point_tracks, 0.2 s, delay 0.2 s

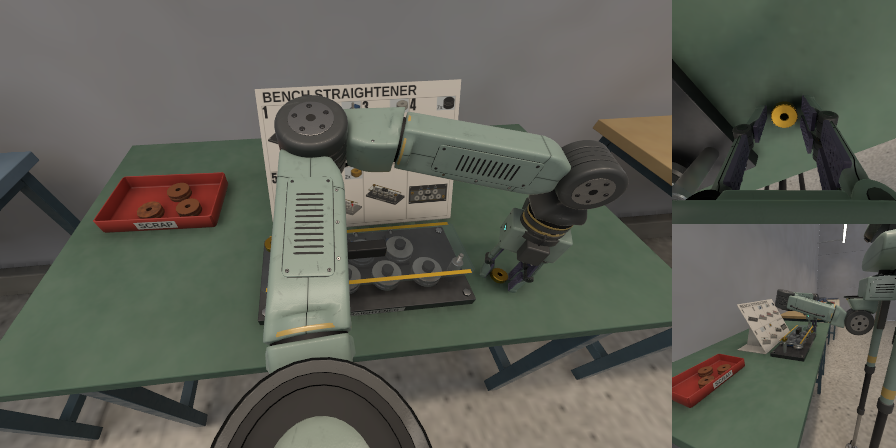R 326 98 549, 0 66 75, 92 30 -27, 42. Base. Head -7 49. Camera 497, 0 -66 -75
0: (531.9, 234.3, 0.459)
1: (483.1, 267.3, 0.557)
2: (516.7, 278.2, 0.541)
base: (0.000, 0.000, 0.000)
head: (-0.120, 0.848)

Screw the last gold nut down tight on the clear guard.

0: (531.9, 234.3, 0.459)
1: (489.8, 269.4, 0.554)
2: (509.8, 275.9, 0.544)
